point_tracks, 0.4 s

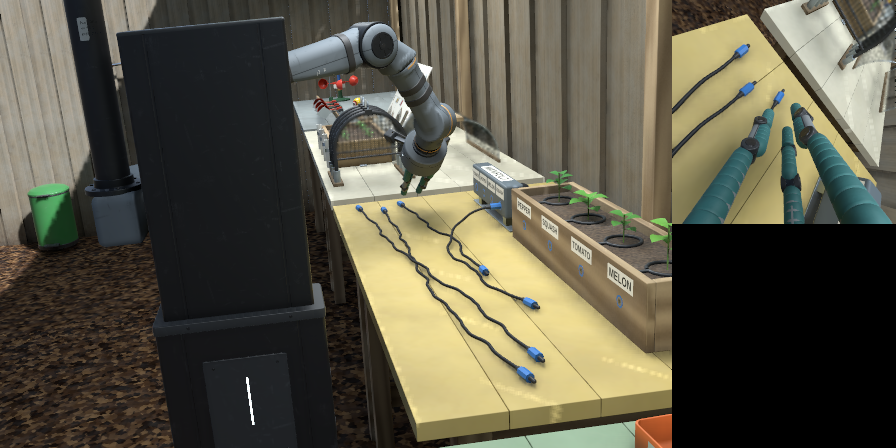R 190 -96 1915, -9 42 90, -18 -90 40, 29. Base. Camera 526, -9 -96 -28
0: (418.9, 161.4, 1.807)
1: (412.1, 193.5, 1.905)
2: (407.8, 176.4, 1.925)
base: (0.000, 0.000, 0.000)

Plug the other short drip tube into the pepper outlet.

0: (418.8, 169.5, 1.832)
1: (408.2, 200.1, 1.931)
2: (402.4, 183.0, 1.948)
base: (0.000, 0.000, -0.001)
